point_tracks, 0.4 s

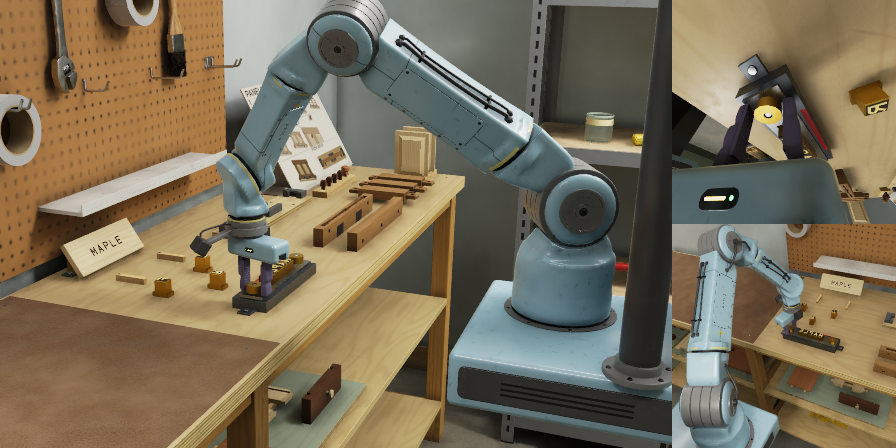R -151 101 1478, -1 96 28, -80 -17 57, 35. Base. Camera 551, 1 -96 -28
0: (245.4, 214.4, 1.445)
1: (259.0, 285.6, 1.462)
2: (234.8, 278.6, 1.494)
base: (0.000, 0.000, 0.000)

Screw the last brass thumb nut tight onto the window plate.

0: (243.3, 216.9, 1.430)
1: (260.8, 283.7, 1.472)
2: (228.3, 286.6, 1.456)
